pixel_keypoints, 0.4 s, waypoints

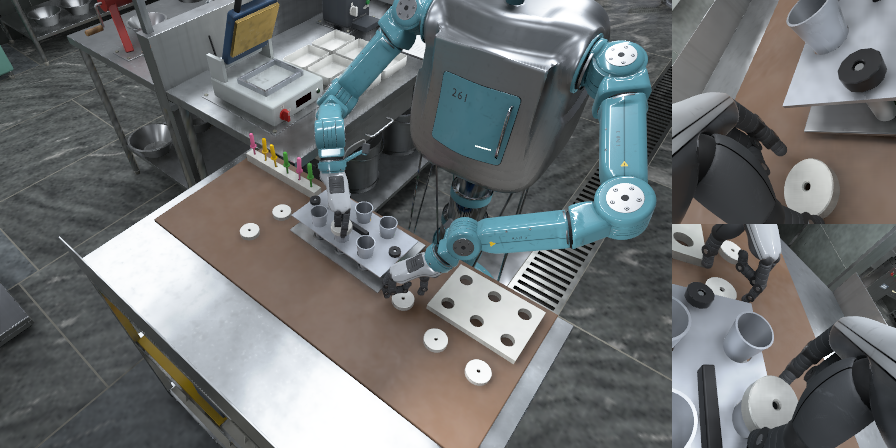R 15 0 1133, 3 68 74, 7 73 -68, 31, tips 15 15 125, 15 78 126, 7 45 62. L 158 159 1076, 3 68 73, 100 -8 3, 43, tips 15 -7 125, 15 -86 126, 6 -43 74. Base. Camera 1798, -2 -68 -73

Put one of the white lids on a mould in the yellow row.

R504444497504484499506510495t500495500i500505500m500500501 L570561516577605515554609515t500495500i500505500m500500500 B500500499
